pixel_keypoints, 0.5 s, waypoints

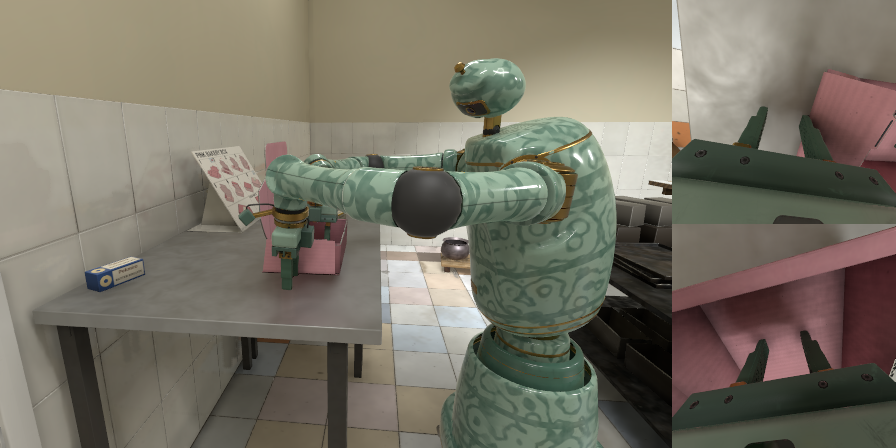R -55 63 1037, -3 98 17, 99 5 -9, 45. L -95 109 767, -5 92 38, 11 -37 92, 45. Base. Camera 1131, 0 -97 -25

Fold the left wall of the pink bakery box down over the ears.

R481475504467538504493540503 L454499475459535525450574544 B500500500
